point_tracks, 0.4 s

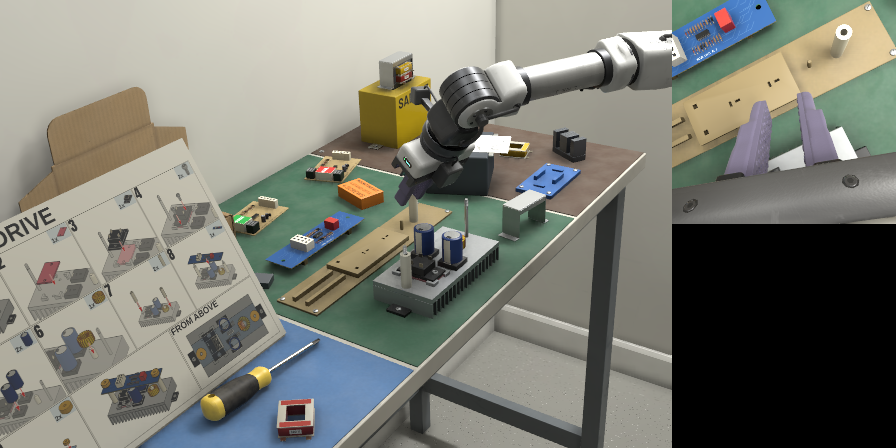R 114 -47 1371, -29 55 79, 79 -33 52, 22. Base. Camera 697, -7 -89 -46
0: (439.2, 144.1, 1.277)
1: (399.1, 196.7, 1.360)
2: (419.7, 188.0, 1.382)
base: (0.000, 0.000, 0.000)

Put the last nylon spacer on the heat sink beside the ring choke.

0: (439.6, 134.6, 1.356)
1: (400.9, 184.8, 1.439)
2: (421.7, 176.1, 1.463)
